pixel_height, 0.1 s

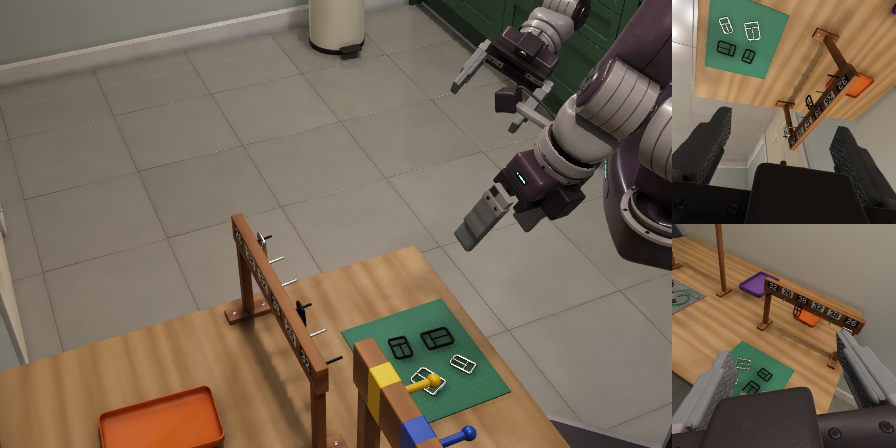R 223 676 1074, -61 32 -72, -79 -34 51, 94. L 190 650 761, -39 90 18, -78 -23 -58, 94. Base. Camera 1043, 0 65 76, 100 0 0

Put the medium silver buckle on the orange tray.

R486102367500500500500 L496226393500500500500 B512552471
